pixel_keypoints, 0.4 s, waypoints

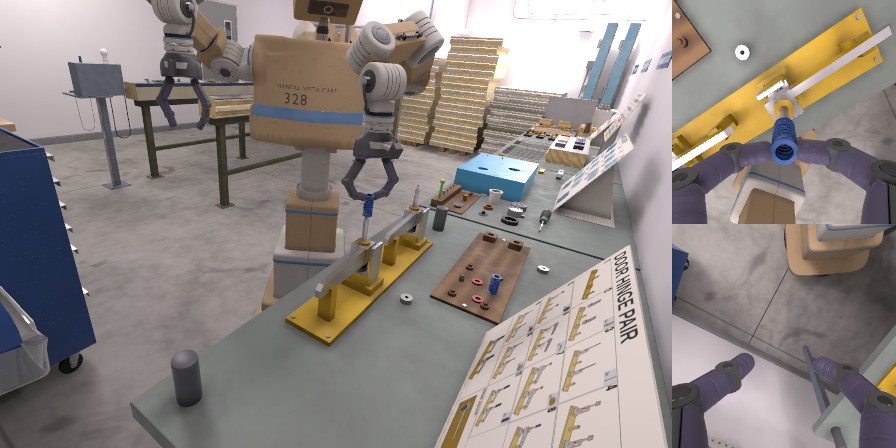R -353 -240 841, -8 90 42, 99 12 -9, 50, tips 0 -33 146, 0 33 147. L 70 -49 758, -7 91 41, -90 12 -42, 16, tips 0 17 129, 0 -16 130. Base. Camera 1311, 8 -90 -42

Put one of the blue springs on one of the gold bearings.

R345264500336345500365349500t500499499i500500500 L536398515525480518534479510t500495498i500506497 B500500500
